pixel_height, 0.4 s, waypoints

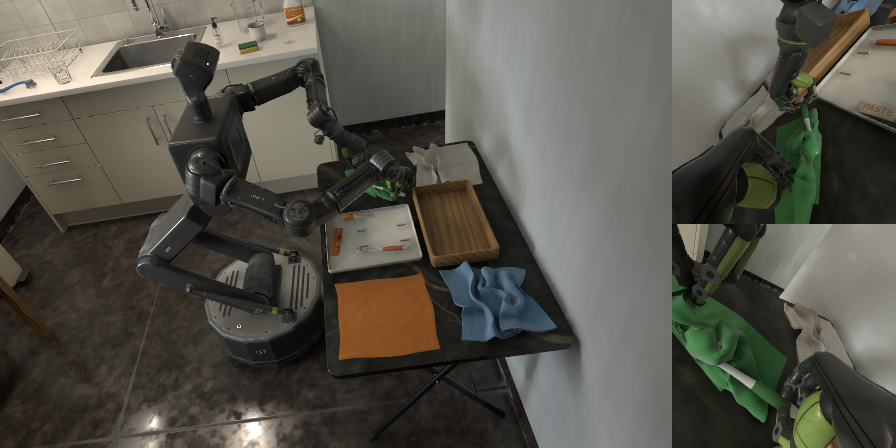R 62 1002 1244, 1 100 0, 50 0 86, 2, tips 15 33 108, 19 55 110, 6 45 62, -10 43 56, -22 42 51. L -68 950 1347, 0 100 0, -98 0 20, 0, tips 15 -44 123, 22 -57 127, 5 -43 123, -12 -47 122, -28 -49 109. Base. Camera 1029, -10 66 74, 99 15 0

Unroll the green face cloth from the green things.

R397193021500500500498t502510493i504483488m500500501r500500500l500500501 L357165086t502482492i497522492m500502499r500500500l501500500 B500500500
